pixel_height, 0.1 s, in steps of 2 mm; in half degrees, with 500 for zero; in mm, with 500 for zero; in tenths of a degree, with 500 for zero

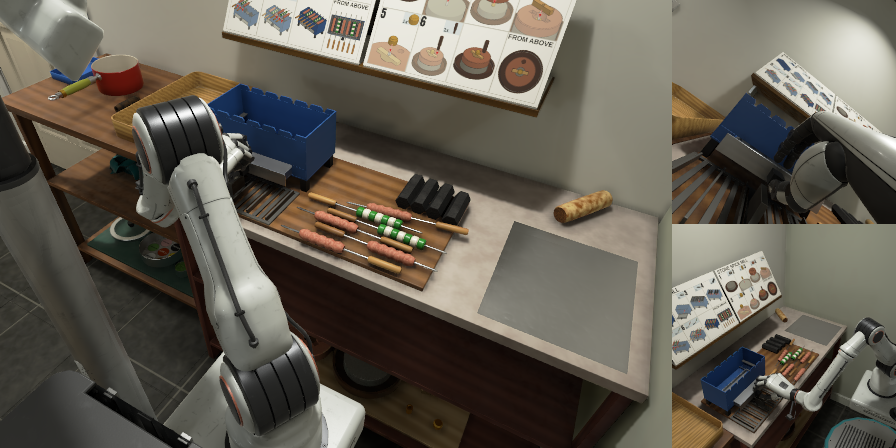R -239 723 1045, 35 67 66, 31 -74 59, 30, tips 21 37 177, 33 88 178, 9 89 178, -14 57 94, -30 55 85. Base. Camera 1678, 2 66 75, 100 -3 0

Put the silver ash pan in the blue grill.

R241160477500500500488t501510499i500497499m500499499r500501497l500501497 B500500500
